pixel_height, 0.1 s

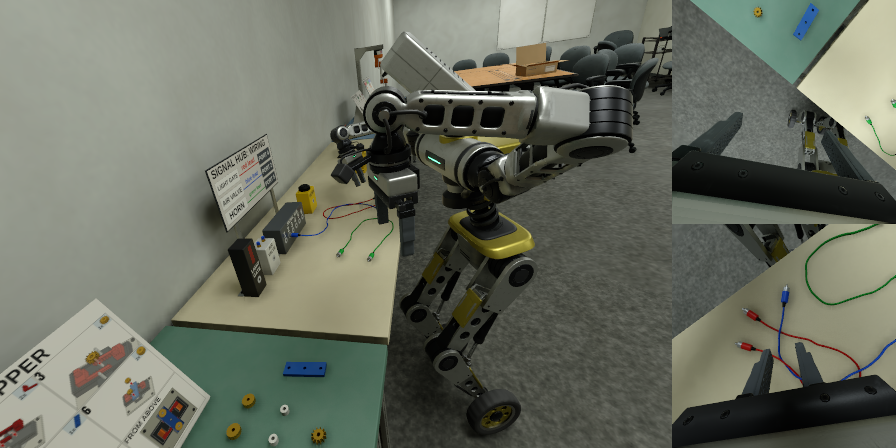R 31 482 1267, 28 94 -20, -57 0 -82, 32. L 62 293 502, 0 100 0, -20 0 98, 110. Base. Camera 599, -7 46 88, 99 14 0

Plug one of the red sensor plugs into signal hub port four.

R364181104500458500500 L393231306 B500500500
